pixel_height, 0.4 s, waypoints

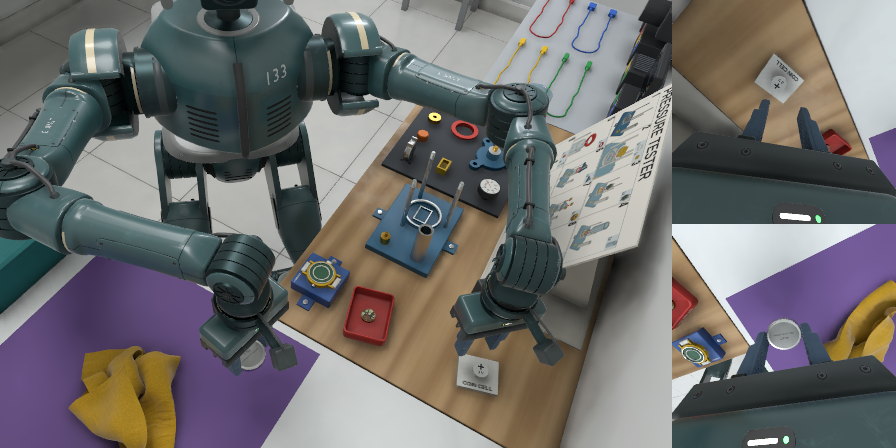R -62 714 333, 0 100 0, -63 0 -77, 46. L 270 730 367, -1 100 0, -97 0 -25, 40. Base. Camera 804, 6 78 62, 100 -8 0

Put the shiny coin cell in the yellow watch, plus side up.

R248351090500499500491 L493355064500500499500 B500500500
